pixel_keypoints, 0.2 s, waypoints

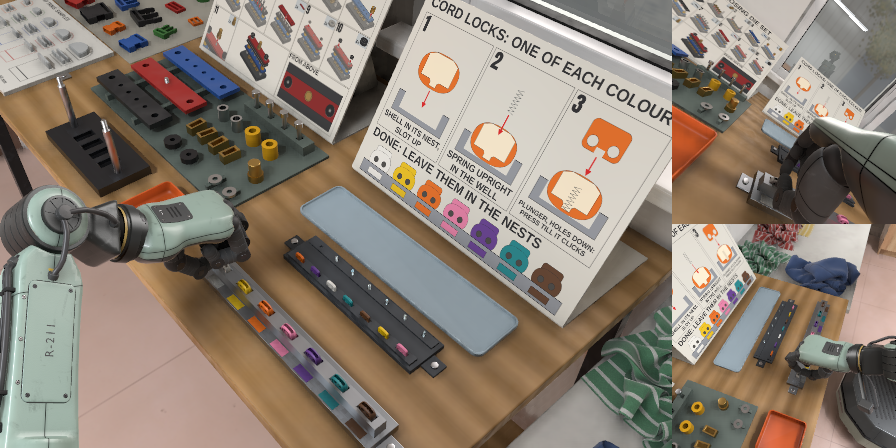R -149 49 913, 27 57 78, 80 -59 15, 0, tips 22 47 129, 25 63 131, 8 53 81, -14 50 72. Base. Camera 713, -1 -72 -70

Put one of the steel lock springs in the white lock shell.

R348475500382559500394546500t500503499i501496498m500500500r500500500 B500500501
